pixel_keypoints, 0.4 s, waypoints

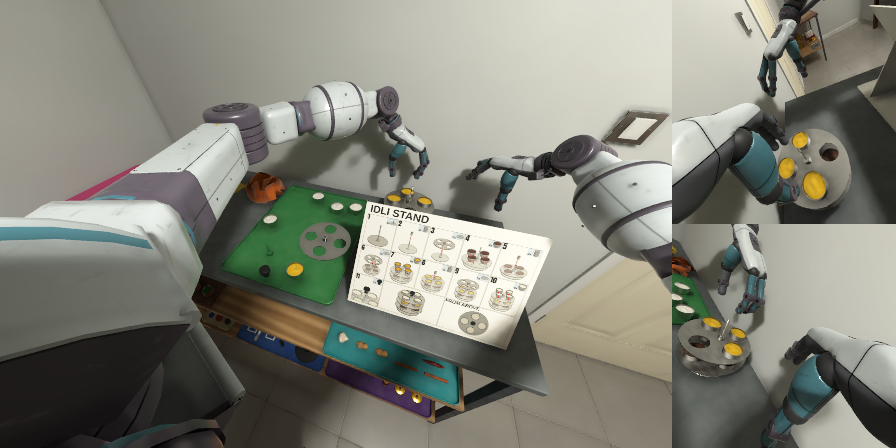R 500 -114 753, -6 57 82, -27 -80 54, 119, tips 21 -14 152, 30 130 154, 6 130 154. L 253 -189 822, -1 76 65, -100 -2 2, 66, tips 21 -15 153, 33 -101 155, 9 -101 154. Base. Head 42 43. Camera 629, 0 -73 -69

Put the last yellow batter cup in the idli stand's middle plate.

R671406500660472500635427500t500500500i500500500m500500500 L547403443528450456555453444t500500500i500500500m500500500 B500500500 E500500
